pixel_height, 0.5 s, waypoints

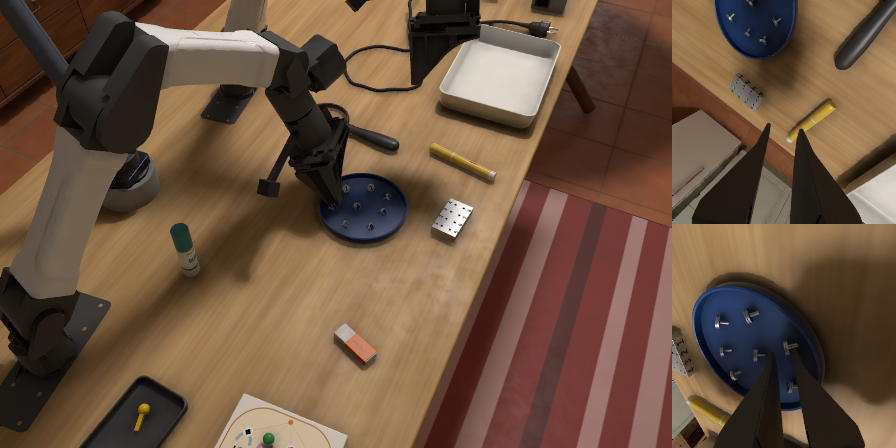R -3 708 641, 44 89 -11, -85 45 26, 15. L 125 568 770, 7 89 -45, 20 43 88, 23. Camera 732, 0 77 64, 100 0 0

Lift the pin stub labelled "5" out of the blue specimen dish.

R331197025500501500485 L415075164500499500500
